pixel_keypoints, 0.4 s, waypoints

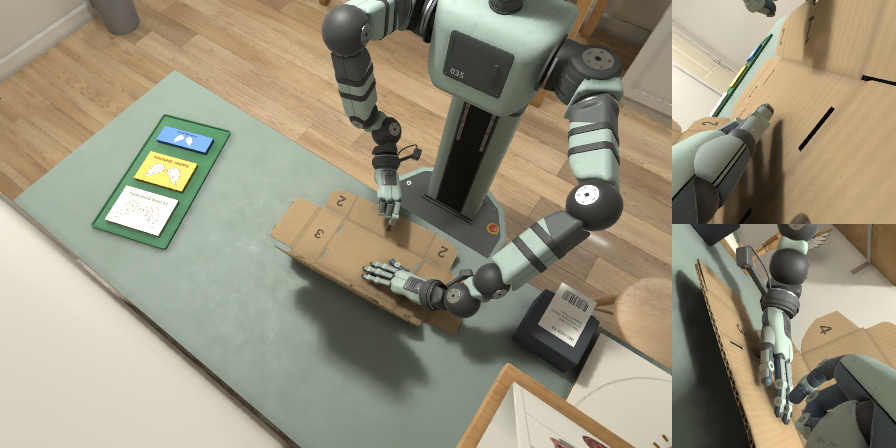R 124 -15 1136, -9 82 57, 9 58 -81, 32, tips 13 9 91, 13 69 91, 5 37 63, -8 34 55. L 143 153 1120, -19 37 91, 83 56 -5, 25, tips 46 -87 62, 22 -120 81, 3 -129 85, -15 -123 81. Base. Camera 1878, -3 -48 -88

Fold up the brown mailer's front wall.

R550443458544490472546508487t495503499i500500500m500499499r500501500 L575576516568603514557593515t500500500i500505505m510530521r500501501 B500500500
